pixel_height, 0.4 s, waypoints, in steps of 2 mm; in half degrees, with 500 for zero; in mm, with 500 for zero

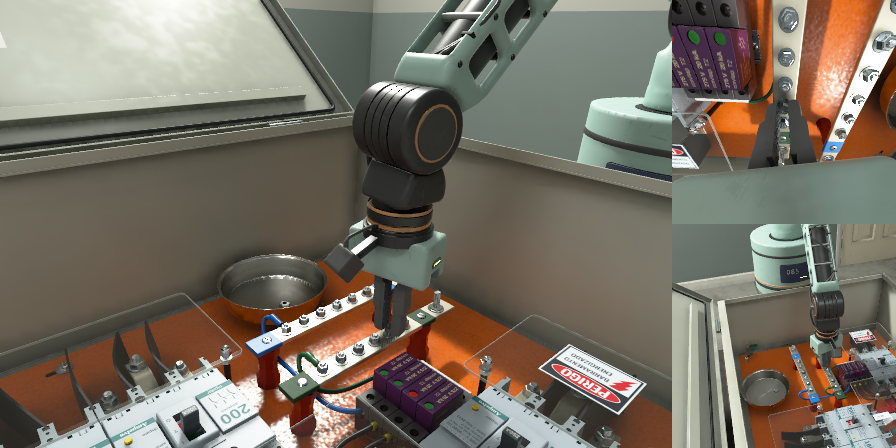R 66 312 421, 0 100 0, -81 0 58, 9. Camera 1005, 1 39 92, 100 -2 0

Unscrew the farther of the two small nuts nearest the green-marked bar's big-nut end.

R388335347500488500515
